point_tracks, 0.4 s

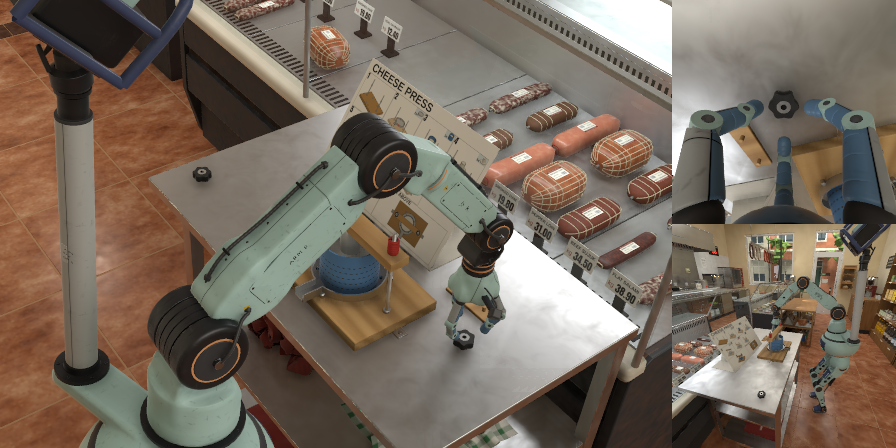R 252 193 1845, -5 76 65, -98 -17 13, 54, tips 0 -35 147, 30 17 147, -30 18 146. Base. Camera 1388, 4 -76 -65
0: (474.2, 277.8, 1.768)
1: (484.3, 326.3, 1.841)
2: (446.4, 319.1, 1.850)
3: (0.000, -0.035, 0.147)
4: (0.030, 0.017, 0.147)
5: (-0.030, 0.018, 0.146)
base: (0.000, 0.000, 0.000)

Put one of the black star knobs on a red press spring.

0: (471.8, 293.0, 1.792)
1: (481.9, 340.3, 1.865)
2: (444.5, 333.1, 1.875)
3: (0.000, -0.035, 0.146)
